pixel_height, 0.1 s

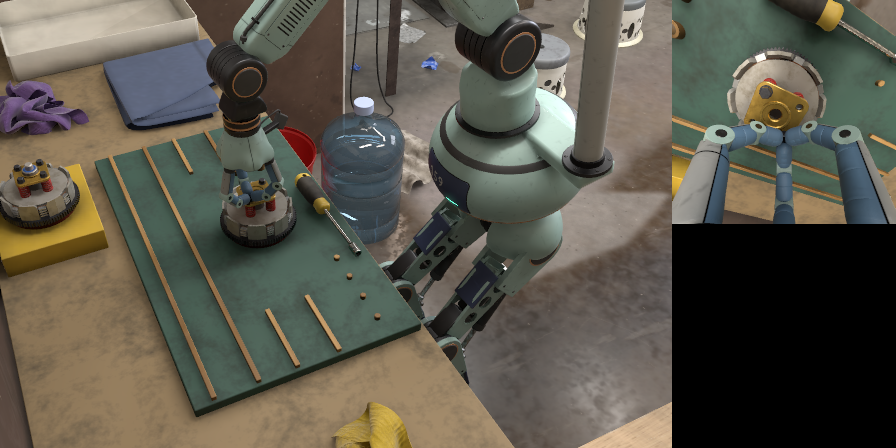R -148 835 991, 0 100 0, 38 0 -93, 5, tips 0 -10 132, 9 5 133, -10 6 132. Base. Camera 940, 0 67 74, 100 0 0

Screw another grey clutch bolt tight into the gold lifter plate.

R248198105500556500495t500504498i493496495m507495495 B500500500
